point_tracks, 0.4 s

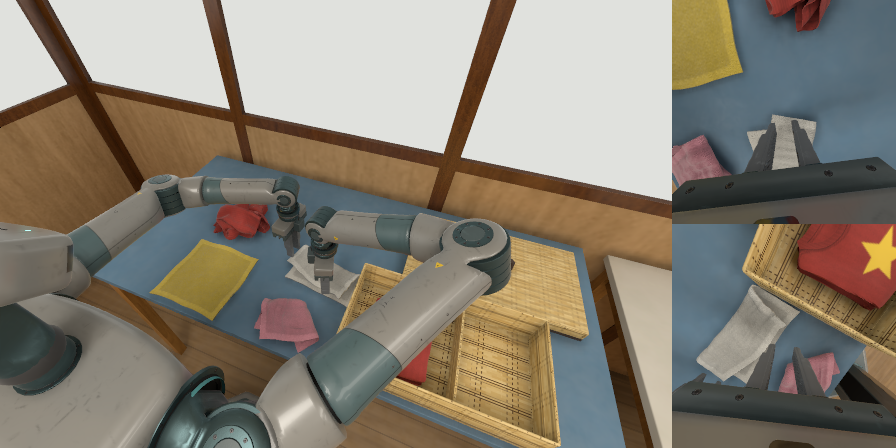R -30 178 903, -1 68 73, -3 73 -68, 32. L -147 87 1054, -2 69 72, 44 -64 63, 29. Base. Camera 1658, 1 -69 -72
0: (324.2, 259.1, 0.815)
1: (325.4, 275.6, 0.920)
2: (324.4, 290.9, 0.885)
10: (289.4, 224.3, 0.968)
11: (296.3, 243.4, 1.069)
12: (288.8, 253.2, 1.039)
base: (0.000, 0.000, 0.000)

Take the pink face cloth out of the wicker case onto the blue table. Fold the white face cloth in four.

0: (322.9, 257.9, 0.817)
1: (325.1, 274.8, 0.923)
2: (322.6, 289.9, 0.887)
10: (287.2, 226.0, 0.972)
11: (294.1, 244.7, 1.074)
12: (287.5, 254.8, 1.043)
